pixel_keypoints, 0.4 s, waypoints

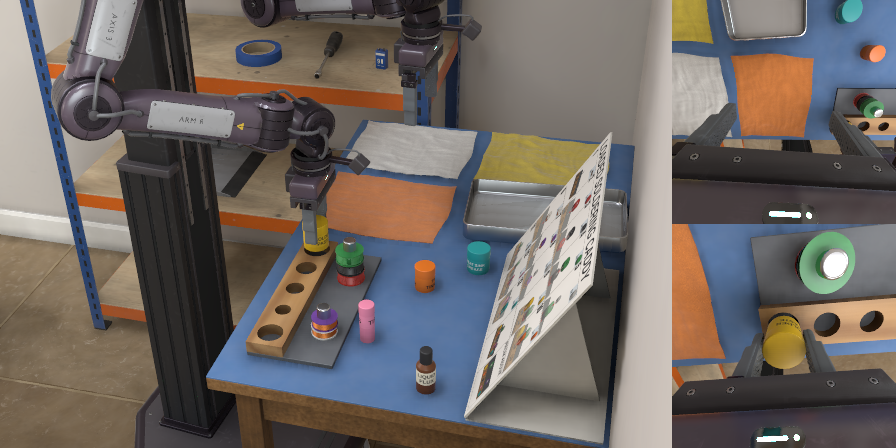R -35 9 1668, 4 84 54, -28 52 -80, 44. L 149 -211 1680, 4 84 54, -37 51 -78, 110. Base. Camera 1755, -4 -84 -54

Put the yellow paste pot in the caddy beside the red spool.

R475420502485496501475522503 L584224500 B500500500
